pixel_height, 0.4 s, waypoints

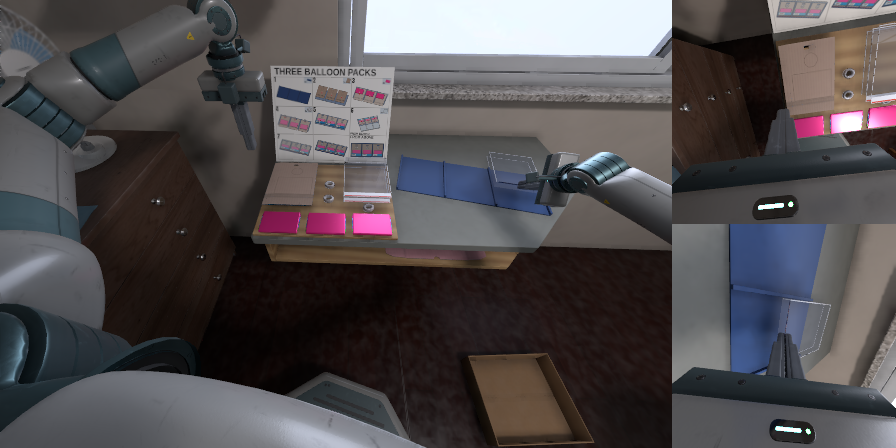R 581 505 579, 18 71 69, 18 -71 68, 1. L -224 359 576, 0 100 0, 100 0 -4, 0. Base. Head 18 50. Camera 544, 0 77 64, 100 0 0

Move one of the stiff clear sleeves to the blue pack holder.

R524184044500501500515 L250143185500500500500 B500500500
